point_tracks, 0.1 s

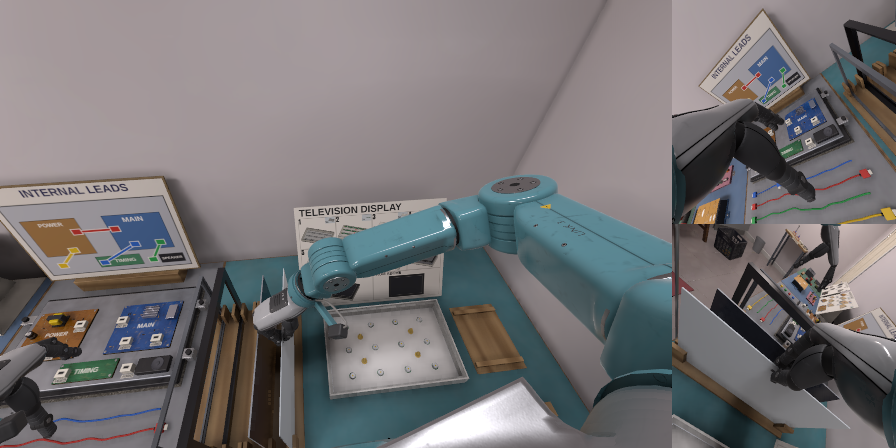R -109 223 550, 0 71 70, -99 8 -8, 0, tips 16 39 125, 25 50 126, 7 51 125. L -448 266 450, 0 71 70, 35 66 -67, 96, tips 15 12 123, 21 -106 124, 4 -106 125. Base. Head -20 45. Camera 752, 0 -71 -70
0: (270.3, 304.5, 0.466)
1: (285.3, 334.4, 0.551)
2: (275.1, 335.5, 0.549)
3: (0.016, 0.039, 0.125)
4: (0.025, 0.050, 0.126)
5: (0.007, 0.051, 0.125)
10: (-4.6, 360.0, 0.365)
11: (46.7, 427.8, 0.411)
12: (69.7, 352.0, 0.488)
13: (0.015, 0.012, 0.123)
14: (0.021, -0.106, 0.124)
15: (0.004, -0.106, 0.125)
base: (0.000, 0.000, 0.000)
head: (-0.352, 0.781)

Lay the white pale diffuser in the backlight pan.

0: (269.0, 300.9, 0.457)
1: (284.6, 331.7, 0.542)
2: (274.1, 332.9, 0.541)
3: (0.018, 0.065, 0.114)
4: (0.020, 0.039, 0.121)
5: (0.006, 0.043, 0.121)
10: (-4.6, 359.8, 0.365)
11: (46.7, 427.7, 0.411)
12: (69.7, 351.9, 0.488)
